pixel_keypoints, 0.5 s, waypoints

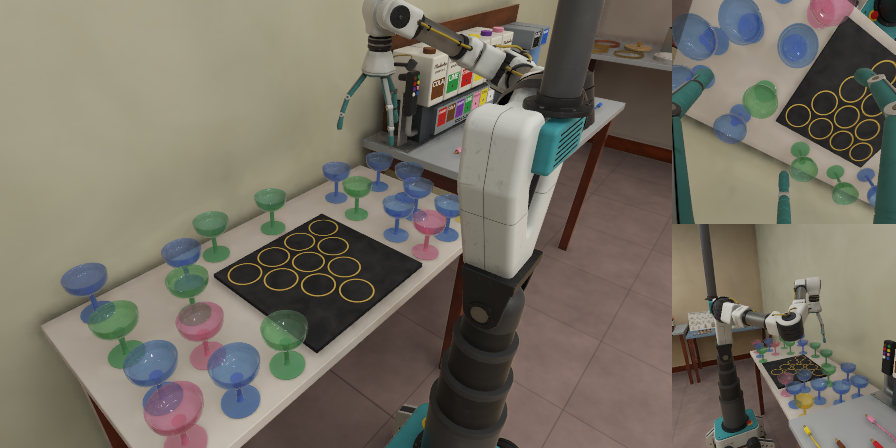R 106 -257 1226, -1 84 54, -65 41 -64, 175, tips 0 -96 200, 83 48 200, -83 48 200. Base. Camera 771, 0 -84 -55

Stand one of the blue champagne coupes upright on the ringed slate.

R540289499558342499515372499 B523639660
